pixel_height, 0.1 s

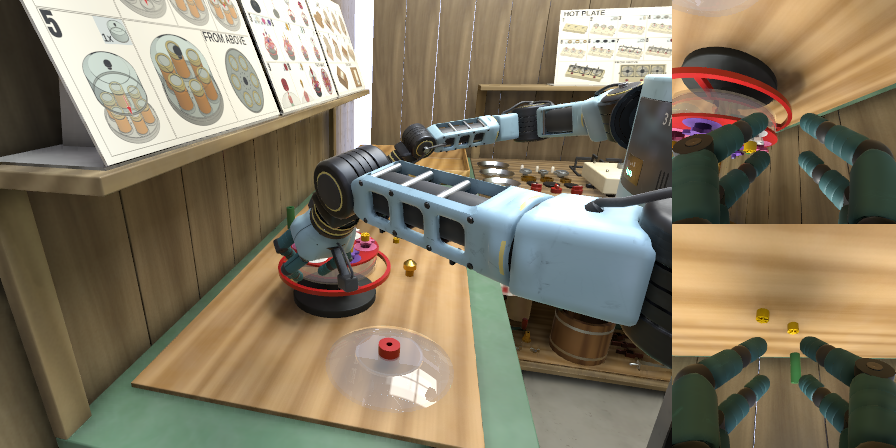R 58 341 1046, -66 74 11, -17 0 -99, 25, tips 18 -21 131, 19 21 131, -19 21 131, -19 -20 131. L -46 281 569, -29 74 61, -90 0 -43, 24, tips 18 20 131, 19 -20 131, -19 -20 131, -19 21 131. Base. Camera 427, 0 36 93, 100 1 0

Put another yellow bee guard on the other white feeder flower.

R353206062500508500501i500500500m500500500r500500500 L307260146500500500499t500500500i500500500m500500500r500500500 B500500500
